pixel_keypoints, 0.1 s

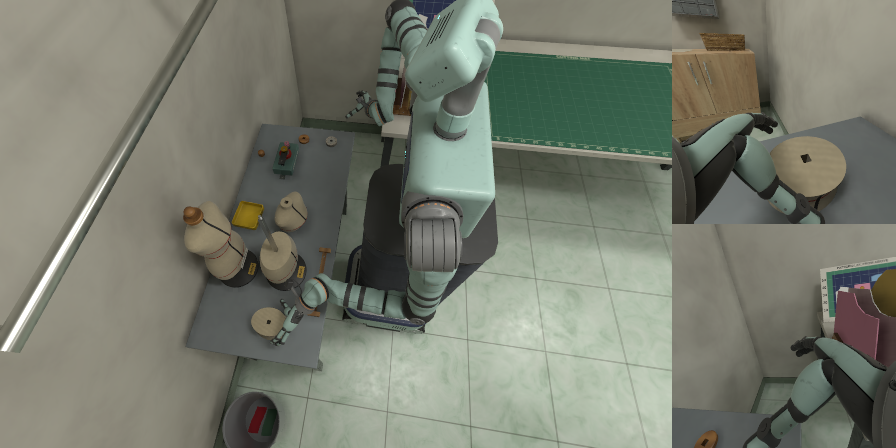R 63 -470 1270, -73 3 68, 37 -83 42, 81, tips 13 -26 94, 18 104 95, 4 105 95. L -190 312 1029, -67 21 71, 15 -90 41, 81, tips 13 24 95, 18 -103 95, 3 -103 97. Base. Camera 1134, -2 -46 -89

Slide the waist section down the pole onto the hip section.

R539309500510335500519310500t500500500i500500500m500500500 L461644504t500500500i500500500m500500499 B500500500
